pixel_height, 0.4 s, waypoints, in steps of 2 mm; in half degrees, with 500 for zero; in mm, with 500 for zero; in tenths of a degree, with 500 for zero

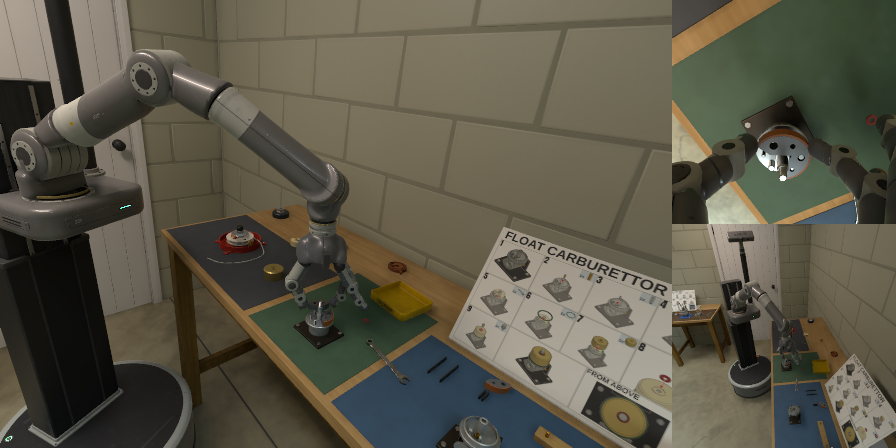R -1 479 709, 2 100 0, 98 -2 19, 49, tips 0 -38 176, 30 97 176, 0 35 178, -30 102 174. Base. Camera 1418, 3 37 93, 100 -8 0

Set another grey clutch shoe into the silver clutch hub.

R319303464500500499486t500506499i500500500m500491498r500506495 B500500500
